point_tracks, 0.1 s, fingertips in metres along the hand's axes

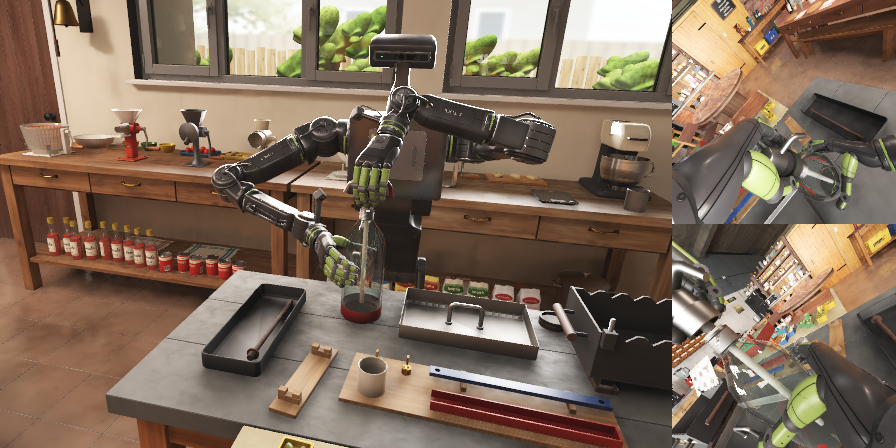R 65 85 1002, 91 32 -26, -35 27 -90, 96, tips 15 -20 119, 21 114 120, 4 114 120, -13 115 117, -28 112 97. L 69 -57 958, -5 95 32, 54 -24 81, 35, tips 15 -19 125, 22 -69 126, 4 -68 125, -13 -62 122, -28 -63 109. Base. Camera 540, 4 -95 -32
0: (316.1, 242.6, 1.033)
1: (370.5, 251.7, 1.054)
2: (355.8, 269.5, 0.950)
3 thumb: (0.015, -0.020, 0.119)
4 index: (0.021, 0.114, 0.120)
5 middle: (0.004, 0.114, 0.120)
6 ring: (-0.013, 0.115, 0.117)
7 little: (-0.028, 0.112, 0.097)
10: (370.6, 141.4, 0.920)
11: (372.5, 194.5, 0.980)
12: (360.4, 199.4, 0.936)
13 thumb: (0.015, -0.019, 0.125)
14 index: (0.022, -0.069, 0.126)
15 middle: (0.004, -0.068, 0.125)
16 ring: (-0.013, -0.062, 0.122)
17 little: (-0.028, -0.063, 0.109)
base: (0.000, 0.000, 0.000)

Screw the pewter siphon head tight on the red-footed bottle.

0: (316.0, 242.6, 1.033)
1: (370.5, 251.7, 1.054)
2: (355.7, 269.5, 0.950)
3 thumb: (0.015, -0.020, 0.118)
4 index: (0.021, 0.114, 0.119)
10: (370.3, 145.3, 0.923)
11: (370.7, 198.6, 0.978)
12: (361.9, 202.3, 0.945)
13 thumb: (0.019, -0.057, 0.112)
14 index: (0.020, -0.044, 0.117)
15 middle: (0.005, -0.056, 0.120)
